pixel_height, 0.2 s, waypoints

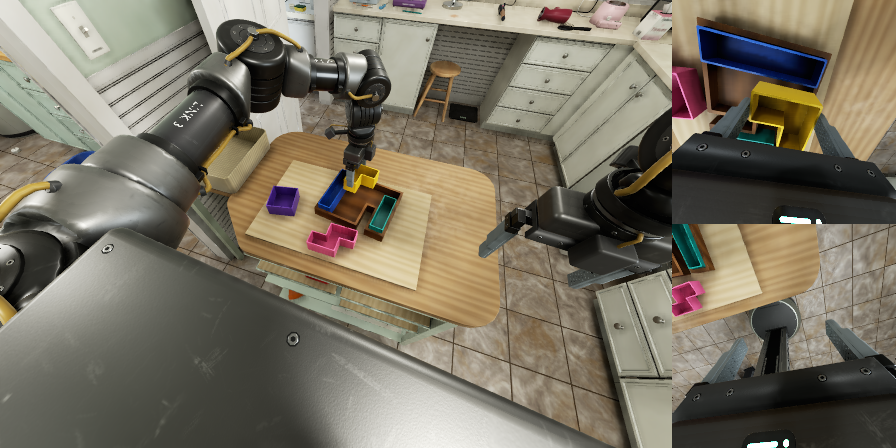R 280 306 130, 0 100 0, 92 0 -39, 110. L 65 522 527, 0 100 0, 46 0 89, 86. Base. Head 23 57. Camera 633, 0 84 54, 100 0 0

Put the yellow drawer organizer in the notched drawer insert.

L355177091500502500498 B500500500 E500500
